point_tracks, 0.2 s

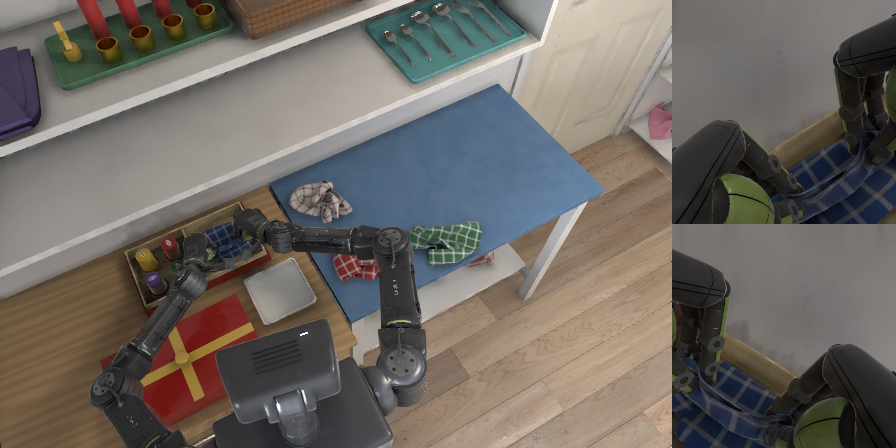R -278 29 1583, -38 36 85, -57 -81 9, 0, tips 15 37 126, 22 51 126, 4 49 126, -12 47 122, -28 49 109. L -354 69 1564, 12 12 98, 33 93 -16, 0, tips 15 -37 125, 23 -50 125, 4 -49 126, -13 -47 122, -28 -49 109. Base. Camera 2206, -4 -54 -84
0: (248.2, 217.7, 1.481)
1: (240.0, 236.1, 1.582)
2: (236.1, 230.4, 1.584)
3: (0.015, 0.037, 0.126)
4: (0.022, 0.051, 0.126)
5: (0.004, 0.049, 0.126)
6: (-0.012, 0.047, 0.122)
7: (-0.028, 0.049, 0.109)
10: (194.0, 243.8, 1.445)
11: (210.9, 250.7, 1.562)
12: (208.8, 244.1, 1.565)
13: (0.015, -0.037, 0.125)
14: (0.023, -0.050, 0.125)
15: (0.004, -0.049, 0.126)
16: (-0.013, -0.047, 0.122)
17: (-0.028, -0.049, 0.109)
base: (0.000, 0.000, 0.000)

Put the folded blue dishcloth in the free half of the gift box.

0: (249.0, 219.6, 1.483)
1: (240.8, 237.9, 1.585)
2: (236.9, 232.2, 1.586)
3: (0.017, 0.057, 0.119)
4: (0.020, 0.041, 0.122)
5: (0.005, 0.043, 0.123)
7: (-0.027, 0.050, 0.109)
10: (194.8, 245.3, 1.447)
11: (211.6, 252.1, 1.564)
12: (209.5, 245.5, 1.567)
13: (0.016, -0.056, 0.119)
14: (0.020, -0.040, 0.122)
15: (0.005, -0.045, 0.123)
17: (-0.028, -0.050, 0.109)
